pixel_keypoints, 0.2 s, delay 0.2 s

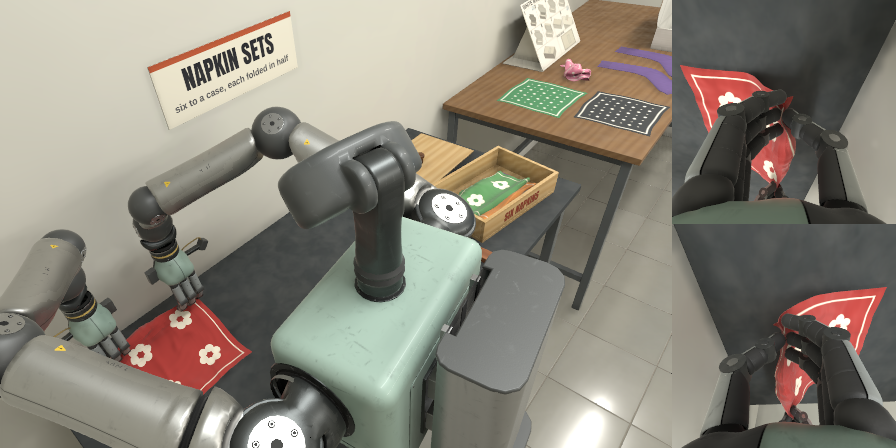R -357 176 1135, 9 76 64, 76 37 -54, 0, tips 0 -7 144, 23 7 146, 0 9 146, -23 7 145. L -482 280 1029, 8 76 65, -77 -37 52, 0, tips 0 7 144, 23 -7 146, 0 -10 146, -23 -6 146. Base. Camera 934, -9 -76 -64

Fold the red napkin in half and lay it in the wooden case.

R331532458344585463351593459t500504498i500500500m500491496r500500500 L245619453267671458273680454t500497499i500500500m500509496r500501500 B500500500
